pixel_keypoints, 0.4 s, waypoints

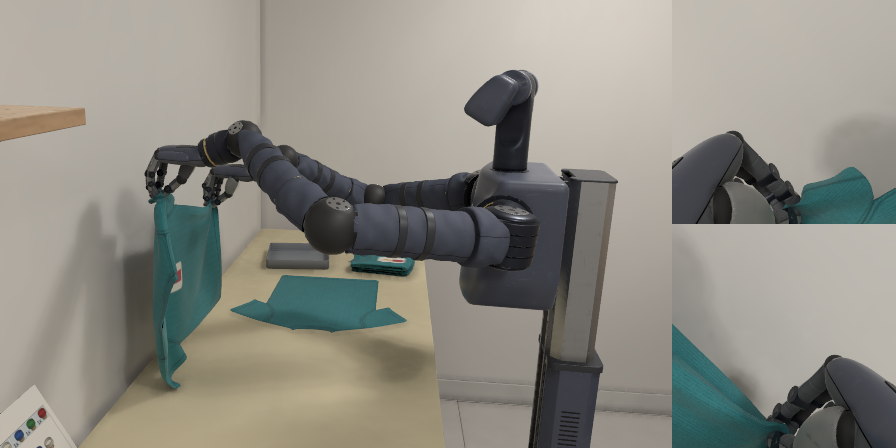R -320 -55 1648, -52 80 29, -84 -54 2, 0, tips 15 38 124, 22 51 126, 4 50 126, -12 47 122, -27 49 109. L -365 -69 1342, -52 81 29, 84 54 -2, 0, tips 15 -37 125, 20 -51 126, 5 -49 126, -12 -47 122, -28 -49 109. Base. Camera 726, 3 -97 -24

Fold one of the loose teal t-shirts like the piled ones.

R396387495t504529486i497481491m501491495r500501500l500500500 L350349493t504467484i499520491m500509495r500499500l500499500
